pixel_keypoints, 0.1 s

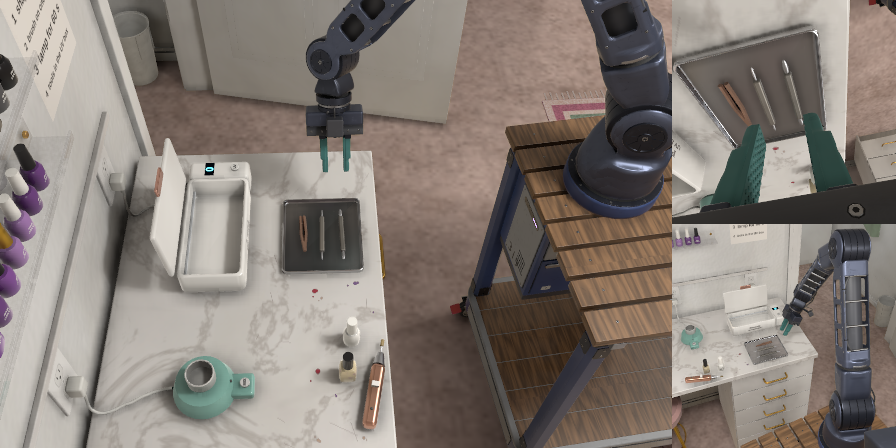R -1 -120 1417, 3 88 48, 100 -3 1, 31. Camera 1198, 0 -60 -80

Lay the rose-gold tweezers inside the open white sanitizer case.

R477359519467443512492441513
